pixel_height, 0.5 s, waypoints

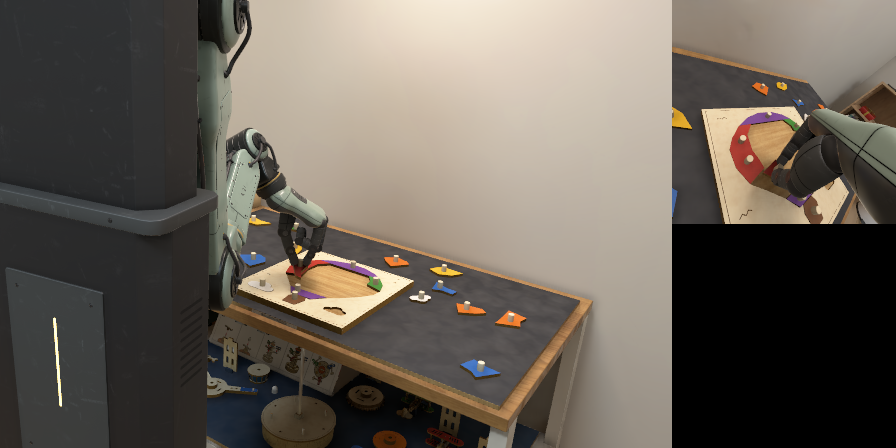R -35 508 1265, 0 100 1, 100 0 6, 0, tips 21 41 148, 22 68 150, 8 54 78, -13 51 69. Base. Camera 579, 2 32 95, 100 -8 0

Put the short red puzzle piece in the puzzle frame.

R300265052500499496499t501507498i501493498m500499500r500499500 B500500500
